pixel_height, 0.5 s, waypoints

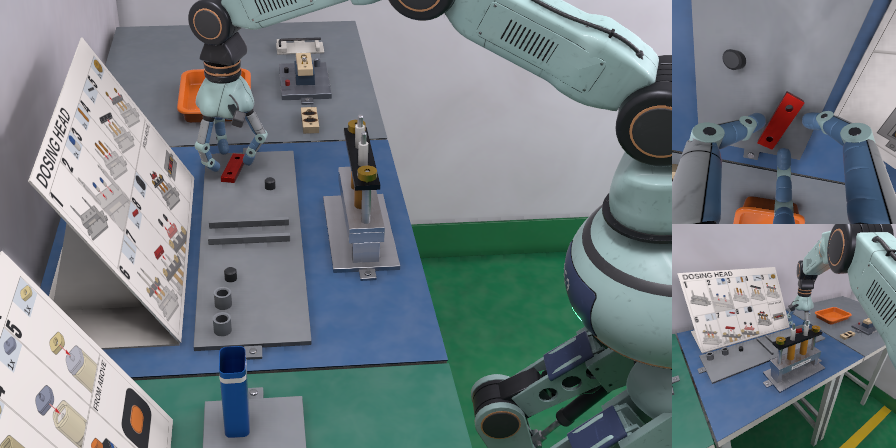R -178 782 1347, 0 100 0, -99 0 17, 49, tips 0 -32 146, 28 16 146, -28 16 147. Camera 811, 0 56 83, 100 -1 0

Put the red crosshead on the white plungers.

R228162014500500500501t500500500i500501500m500500500
